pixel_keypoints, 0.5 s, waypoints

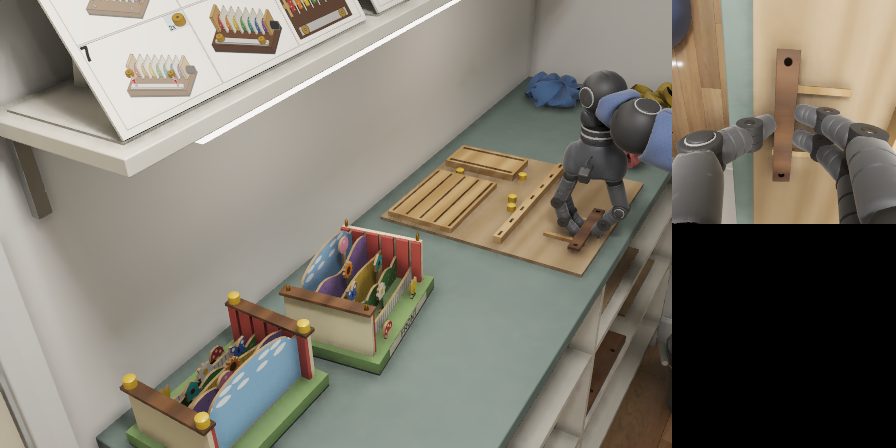R 476 1 1360, 8 85 52, -82 -24 52, 17, tips 0 -20 176, 15 20 178, -15 20 178. Base. Camera 1595, -7 -85 -52

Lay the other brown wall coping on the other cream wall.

R745399490744488492733483487t500509497i500493498m500494498 B500500500
